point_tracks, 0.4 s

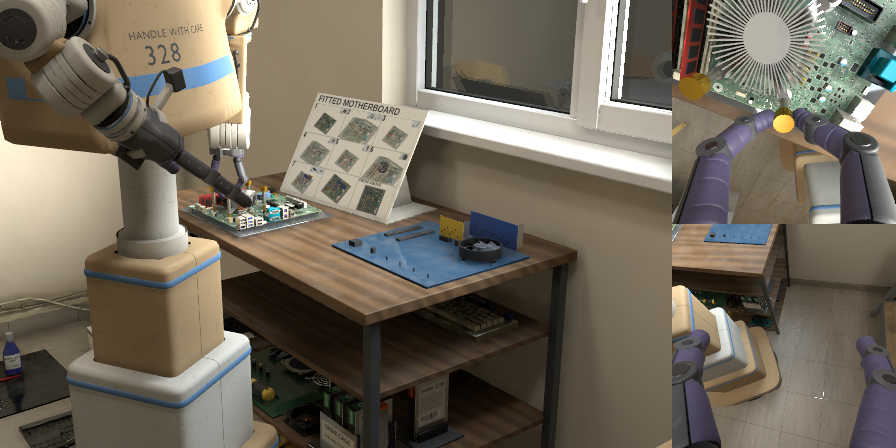R -168 -54 1112, 48 44 76, 71 32 -63, 126, tips 0 -74 146, 0 74 147. L -265 -74 2146, 1 95 30, 89 13 -43, 12, tips 0 14 146, 0 -14 146. Base. Camera 651, -1 -95 -30
0: (142.5, 132.3, 1.021)
1: (170.2, 165.0, 1.158)
2: (240.1, 197.7, 1.066)
3: (0.000, -0.074, 0.146)
4: (0.000, 0.074, 0.147)
10: (225.2, 145.1, 2.110)
11: (233.0, 193.5, 2.139)
12: (222.1, 192.1, 2.153)
13: (0.000, 0.014, 0.146)
14: (0.000, -0.014, 0.146)
base: (0.000, 0.000, 0.000)

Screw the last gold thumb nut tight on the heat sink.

0: (142.6, 132.4, 1.021)
1: (170.2, 164.9, 1.158)
2: (240.2, 197.8, 1.066)
10: (225.4, 145.0, 2.109)
11: (227.9, 193.8, 2.136)
12: (227.3, 191.6, 2.155)
13: (0.000, -0.001, 0.139)
14: (0.000, 0.008, 0.136)
